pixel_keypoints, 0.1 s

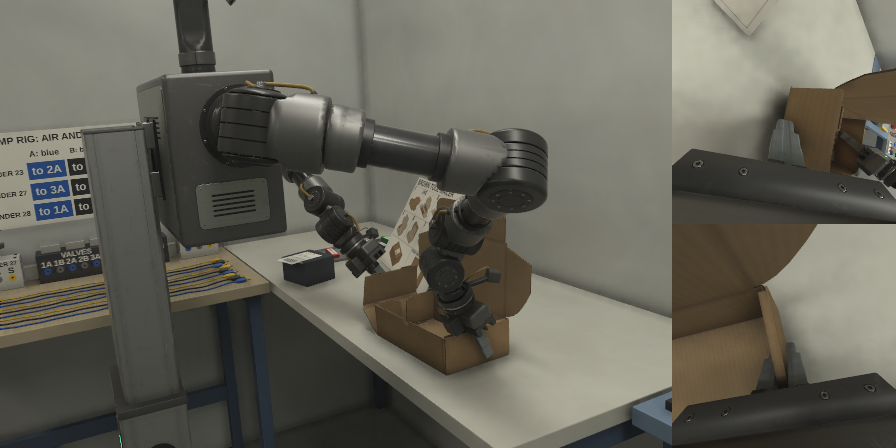R 293 250 1194, 47 80 37, 45 14 -88, 10. L 135 156 1467, 67 74 -11, 35 -44 -83, 0. Base. Camera 540, -7 -98 -21

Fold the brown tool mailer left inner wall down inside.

R621621501641685499649692503 L526534483566582471554595494 B500500500
